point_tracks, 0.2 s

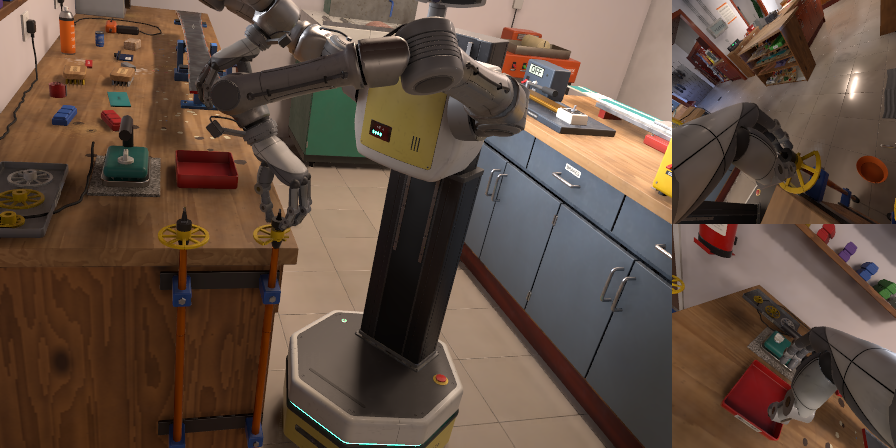R -251 -278 1369, -14 89 44, -93 3 -36, 63, tips 12 11 134, 25 90 135, 6 91 135, -11 91 131. L -107 -10 1106, -14 89 44, -89 -31 33, 18, tips 16 -34 134, 25 -67 135, 7 -69 135, -11 -63 131. Base. Camera 1450, 14 -89 -44
0: (228.7, 48.3, 1.316)
1: (243.6, 102.3, 1.384)
2: (207.2, 100.8, 1.354)
3: (0.012, 0.011, 0.134)
4: (0.025, 0.090, 0.135)
5: (0.006, 0.091, 0.135)
6: (-0.011, 0.091, 0.131)
10: (284.2, 157.0, 1.053)
11: (268.5, 214.5, 1.112)
12: (286.0, 220.8, 1.100)
13: (0.016, -0.034, 0.134)
14: (0.025, -0.067, 0.135)
15: (0.007, -0.069, 0.135)
16: (-0.011, -0.063, 0.131)
base: (0.000, 0.000, 0.000)

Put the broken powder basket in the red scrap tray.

0: (229.0, 48.3, 1.316)
1: (243.7, 102.2, 1.384)
2: (207.5, 100.7, 1.354)
3: (0.012, 0.012, 0.134)
10: (285.0, 157.2, 1.053)
11: (272.0, 217.1, 1.105)
12: (284.2, 218.5, 1.107)
13: (0.016, -0.056, 0.125)
14: (0.023, -0.055, 0.131)
15: (0.006, -0.061, 0.132)
